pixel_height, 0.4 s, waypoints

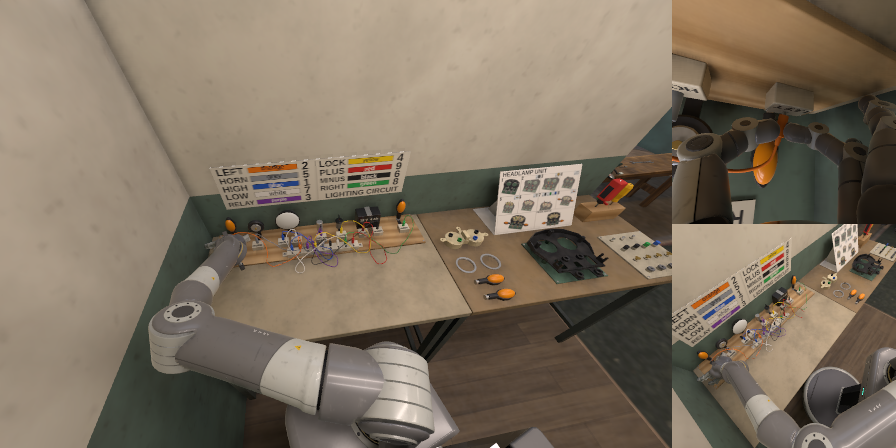R -461 835 711, -38 64 67, -86 3 -52, 3, tips 0 -17 161, 30 94 176, 0 10 158, -30 94 176. Base. Camera 889, 0 71 71, 100 0 0

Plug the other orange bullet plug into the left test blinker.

R231244044499500499497t500519486i500500500m500476486r500500500 B500500500
